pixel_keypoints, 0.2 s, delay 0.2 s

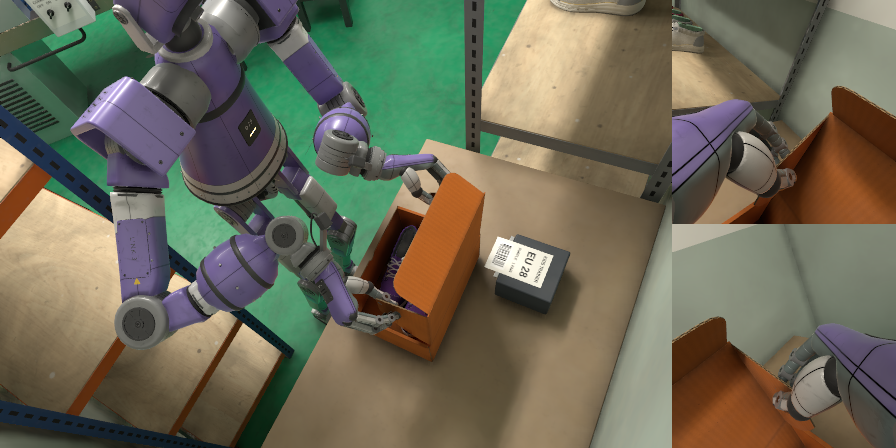R 96 147 864, 93 22 31, -5 88 -47, 0, tips 16 43 123, 21 60 125, 4 56 125, -13 53 122. L 202 -39 937, 59 80 7, -79 60 -11, 7, tips 15 -41 123, 21 -66 125, 4 -61 126, -12 -57 122. Base. Camera 1063, -23 -47 -85

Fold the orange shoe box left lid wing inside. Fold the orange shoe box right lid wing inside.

R486605513549616511549628514t500508497i499492497m501495498r500500500 L564392512596473511604464510t500492497i500508498m500506497r500500499
